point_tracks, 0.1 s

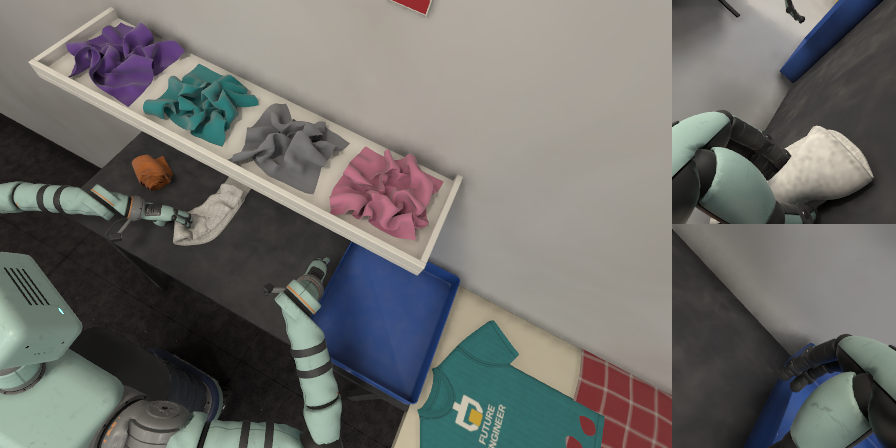R -55 137 904, -8 38 92, 46 -81 37, 68, tips 12 -1 105, 18 79 105, 3 79 105. L -434 5 1018, 31 39 87, -95 22 23, 20, tips 12 -21 104, 18 -54 106, 3 -53 106. Base. Camera 1776, 12 -45 -89
0: (314.4, 264.6, 0.794)
1: (304.5, 292.7, 0.888)
2: (321.4, 262.7, 0.921)
3: (0.012, -0.001, 0.105)
4: (0.018, 0.079, 0.105)
5: (0.003, 0.079, 0.105)
10: (150.2, 206.7, 0.914)
11: (176.1, 226.5, 1.023)
12: (188.1, 223.4, 1.013)
13: (0.012, -0.021, 0.104)
14: (0.018, -0.054, 0.106)
15: (0.003, -0.053, 0.106)
base: (0.000, 0.000, 0.000)

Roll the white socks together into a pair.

0: (314.5, 264.7, 0.794)
1: (304.6, 292.8, 0.888)
2: (321.5, 262.7, 0.921)
4: (0.018, 0.080, 0.105)
5: (0.003, 0.080, 0.105)
10: (151.7, 206.3, 0.913)
11: (177.5, 226.0, 1.022)
12: (187.5, 223.6, 1.015)
13: (0.012, -0.026, 0.104)
14: (0.018, -0.049, 0.106)
15: (0.003, -0.049, 0.105)
